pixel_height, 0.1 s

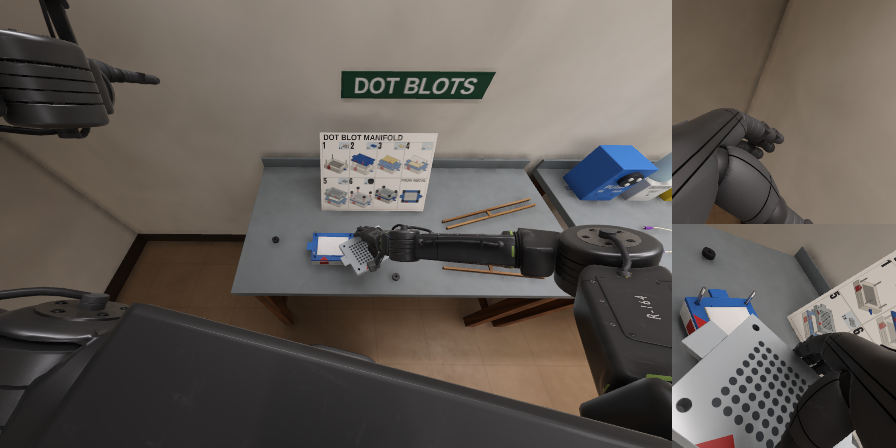R 96 623 317, 0 100 0, -50 0 87, 81, tips 14 -21 98, 18 98 99, 4 97 101, -10 97 98, -24 90 85. L -338 170 387, 11 45 89, 99 -4 -10, 81, tips 13 10 103, 18 -89 104, 3 -90 105, -11 -90 102, -24 -88 86. Base. Camera 749, 0 83 55, 100 0 0

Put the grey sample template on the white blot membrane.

R365248126500502500500t495510503i499489505m501489502r501491503l500502499 L123079579500500500500 B500500500
